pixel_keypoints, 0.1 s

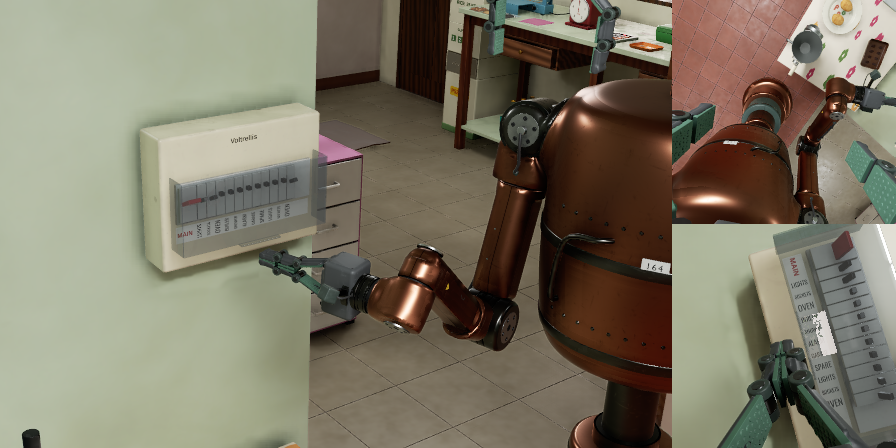R -112 61 1746, -84 -28 46, 8 -91 -41, 0. L 281 -218 1361, -3 92 39, -80 -25 54, 138. Camera 2005, 3 -92 -39

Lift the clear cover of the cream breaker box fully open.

R482572509424551509425532508 L716132500
